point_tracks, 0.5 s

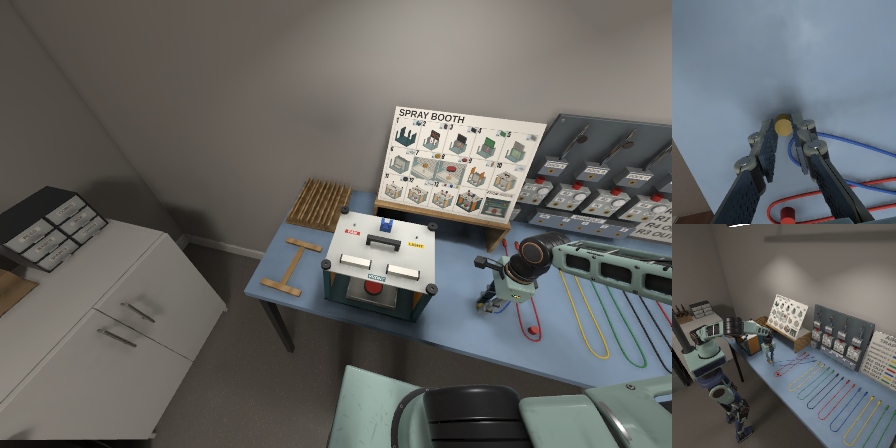R 442 239 725, 0 66 75, 27 -72 64, 19. Base. Head 15 49. Camera 732, 0 -66 -75
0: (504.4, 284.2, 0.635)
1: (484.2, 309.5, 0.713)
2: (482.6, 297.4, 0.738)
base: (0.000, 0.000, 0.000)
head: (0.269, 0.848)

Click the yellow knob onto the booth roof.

0: (518.1, 262.9, 0.572)
1: (493.6, 290.2, 0.655)
2: (492.7, 283.7, 0.668)
